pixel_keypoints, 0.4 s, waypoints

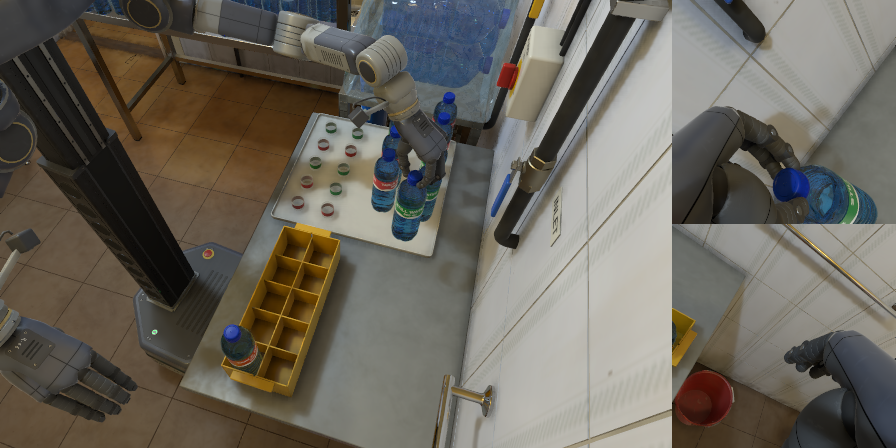R -342 209 631, 0 56 83, 92 33 -23, 96, tips 15 -12 123, 21 106 124, 4 106 125, -13 107 122, -28 104 102. L 160 -95 895, 1 56 83, -78 -51 36, 21, tips 17 -28 124, 24 -64 125, 6 -64 125, -10 -42 56, -22 -42 51. Base. Camera 995, -1 -56 -83

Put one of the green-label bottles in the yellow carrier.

R213677500227696500291745500 L553407444543464448552477452t502467486i497516494m499516493r499499500l500500499 B500500500
